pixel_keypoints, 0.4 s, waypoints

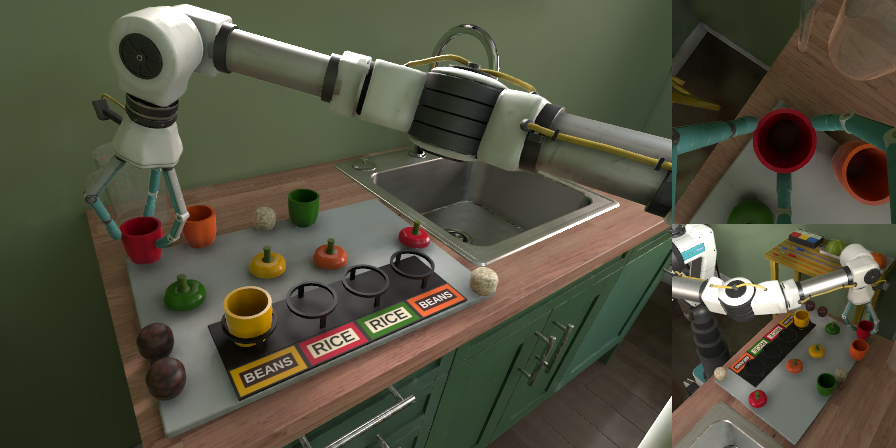R -305 9 632, -35 72 60, 77 -15 62, 58, tips 0 -34 199, 31 18 199, -30 18 200. Camera 444, 6 -85 -53

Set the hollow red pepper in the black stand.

R415412382375519401416508392t500506499i491495498m509494498
